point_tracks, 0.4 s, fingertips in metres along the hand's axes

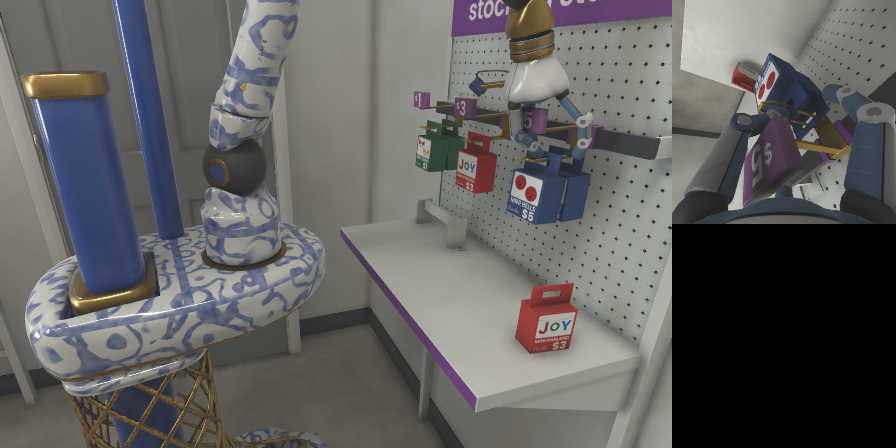R 333 -120 666, 29 85 44, 91 -38 15, 60, tips 0 -2 144, 48 28 147, -48 28 147. Base. Camera 461, -2 -93 -38
0: (532.8, 75.4, 0.613)
1: (517.5, 158.2, 0.660)
2: (558.2, 140.9, 0.672)
3 thumb: (0.000, -0.002, 0.144)
4 index: (0.048, 0.028, 0.147)
5 middle: (-0.048, 0.028, 0.147)
base: (0.000, 0.000, 0.000)

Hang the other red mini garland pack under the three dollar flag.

0: (515.9, 69.9, 0.601)
1: (500.8, 154.8, 0.647)
2: (543.0, 137.5, 0.659)
4 index: (0.049, 0.028, 0.147)
5 middle: (-0.049, 0.028, 0.147)
